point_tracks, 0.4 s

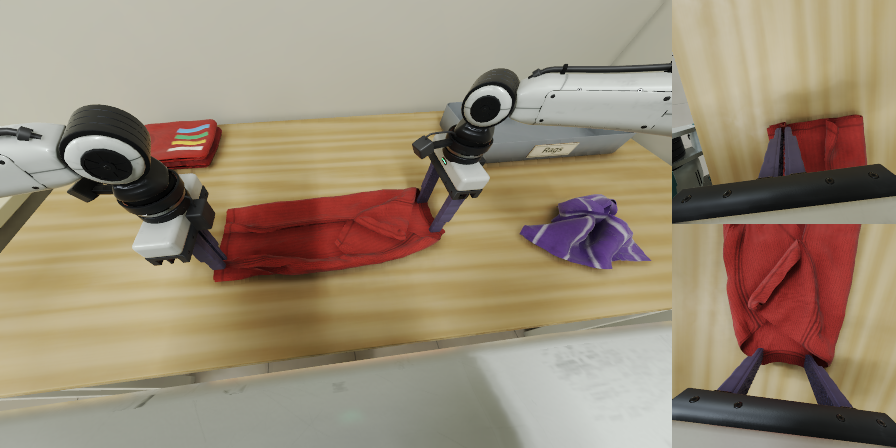R 218 -27 534, 0 58 81, -12 -81 58, 75. L -229 71 442, 0 58 81, -12 -81 58, 4. Base. Head -7 54. Camera 433, 0 -58 -81
0: (449.2, 172.3, 0.436)
1: (435.8, 228.0, 0.506)
2: (421.4, 196.4, 0.561)
10: (183.4, 224.0, 0.344)
11: (217.8, 254.4, 0.449)
12: (215.6, 265.6, 0.435)
base: (0.000, 0.000, 0.000)
head: (-0.120, 0.949)

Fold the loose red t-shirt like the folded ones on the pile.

0: (449.0, 172.8, 0.437)
1: (435.7, 228.3, 0.507)
2: (421.3, 196.7, 0.562)
10: (187.7, 225.5, 0.354)
11: (220.6, 254.4, 0.459)
12: (218.3, 266.3, 0.444)
head: (-0.117, 0.948)
